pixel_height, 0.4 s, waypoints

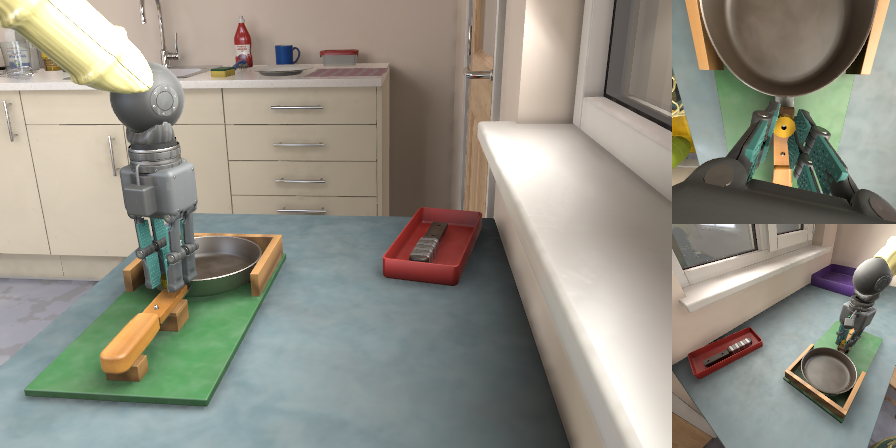R -232 332 768, 0 100 0, 92 0 -38, 23. Camera 409, -1 33 94, 100 3 0

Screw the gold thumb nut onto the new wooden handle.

R170270077500499500514
